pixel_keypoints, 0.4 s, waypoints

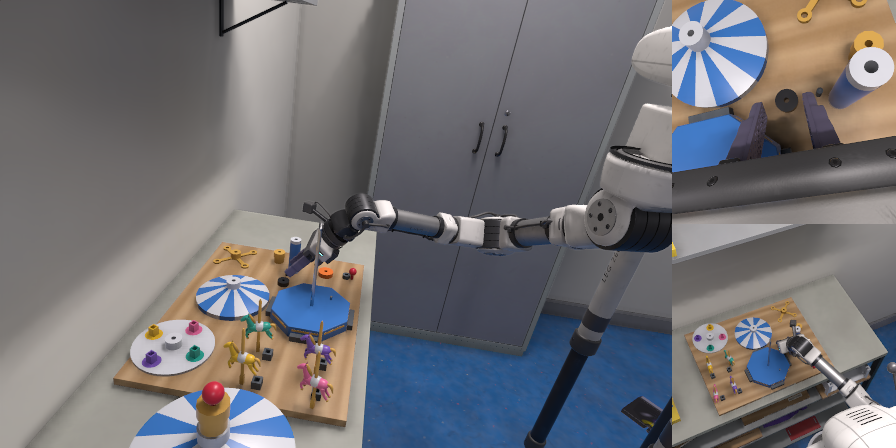R -104 103 1026, -72 58 39, 15 -41 90, 38. Base. Camera 611, 12 -90 -42

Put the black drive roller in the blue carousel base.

R481539520444589519449570518 B500500500
